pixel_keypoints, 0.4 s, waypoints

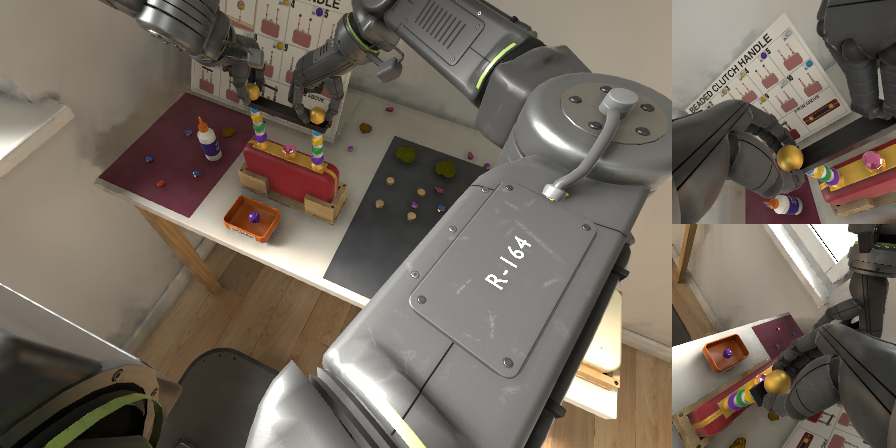R -30 -175 547, -4 50 87, -100 -5 -2, 21, tips 13 22 105, 20 55 105, 6 55 105, -8 34 55, -18 33 50. L -141 -219 568, -4 50 87, -23 84 -49, 21, tips 12 -22 104, 20 -55 105, 5 -56 105, -8 -34 55, -18 -33 50. Base. Camera 644, 4 -50 -87

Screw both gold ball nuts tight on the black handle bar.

R480226502488336499473333502t500508498i499497499m500497498r500500497l501500497 L399190501411307509418295492t502486496i499508498m500506498r500500498l500500498 B500500500
